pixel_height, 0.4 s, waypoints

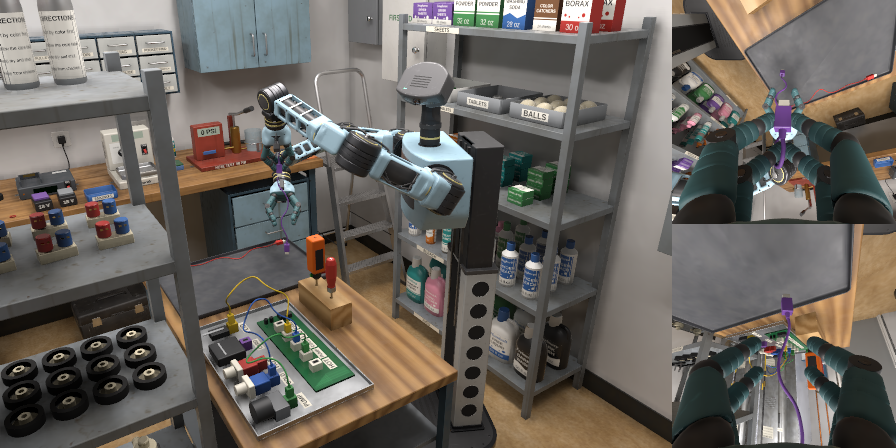R -187 700 1632, 6 69 -72, 100 0 8, 46, tips 19 -31 131, 19 31 131, -19 31 131, -19 -31 131. L -181 481 1549, -3 94 34, -100 0 -8, 10, tips 19 12 129, 19 -14 130, -19 -4 130, -19 5 130. Base. Camera 884, -1 40 91, 100 2 0

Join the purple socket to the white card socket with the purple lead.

R285228154513500503490t500503500i500496500m500497500r500504500 L278162403501500500490t500470481i500545462m500542458r500460461 B500500500
